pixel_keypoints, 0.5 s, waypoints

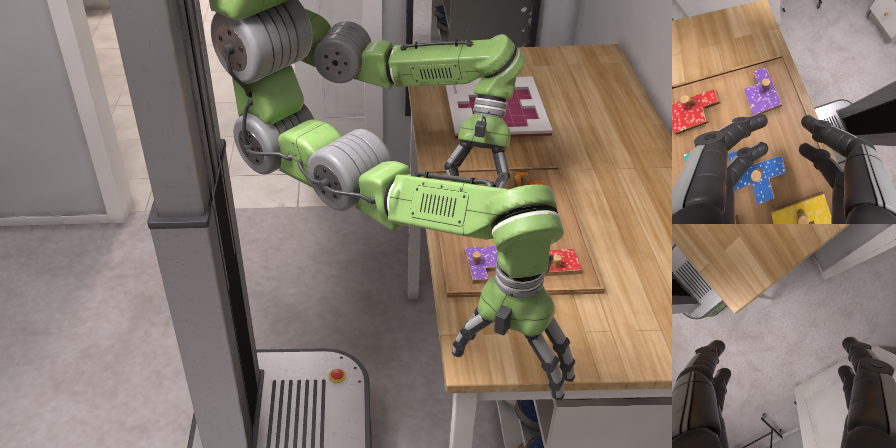R 243 189 1109, 8 77 63, 82 31 -48, 126, tips 18 -74 147, 18 74 147, -18 74 147, -18 -74 147. L 261 -56 1521, -16 98 14, -93 -20 30, 37, tips 18 26 147, 18 -26 147, -18 -26 147, -18 26 147. Base. Camera 1923, -4 -78 -63

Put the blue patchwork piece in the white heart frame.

R678609500626672500723733500 L647370507622459507651467507i500500500m500500500r500500500 B500500500
